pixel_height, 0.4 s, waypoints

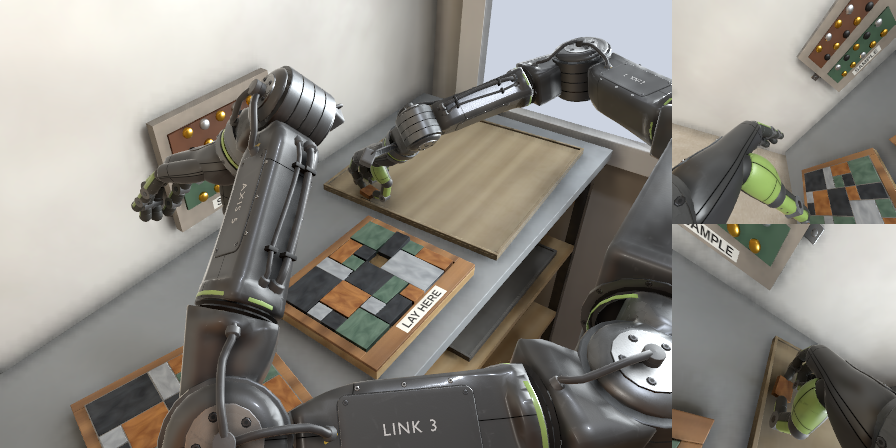R 30 692 957, -3 100 3, -64 -4 77, 14, tips 17 26 106, 17 65 107, 6 43 72, -10 40 65, -21 39 59. L -187 426 530, -29 94 -15, 79 15 -59, 96, tips 15 12 123, 21 -106 124, 4 -106 125, -13 -107 122, -28 -104 102. Base. Camera 701, -3 63 78, 100 5 0

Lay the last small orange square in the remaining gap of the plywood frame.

R369185033500498500486t500508498i501492498m500500496r500500496l501501496 L197230274500500500500 B500500500
